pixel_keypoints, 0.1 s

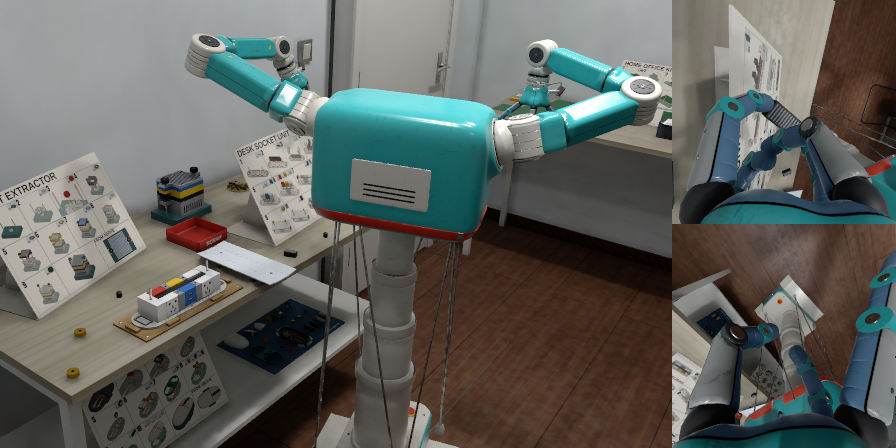R 543 -262 1967, -4 91 41, -33 38 -87, 19, tips 0 -16 123, 93 0 111, 0 16 123, -96 0 108. L -92 -358 2197, 40 77 51, 83 -54 17, 0, tips 0 -18 98, 22 0 124, 0 -19 87, -23 0 124. Base. Camera 912, 4 -91 -41

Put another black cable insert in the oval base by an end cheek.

R698296500692356502691363498t500500500i503500497m500500500r500500500 L459279499479327496474331497t500496491i490500496m500500504r510500497 B500500500
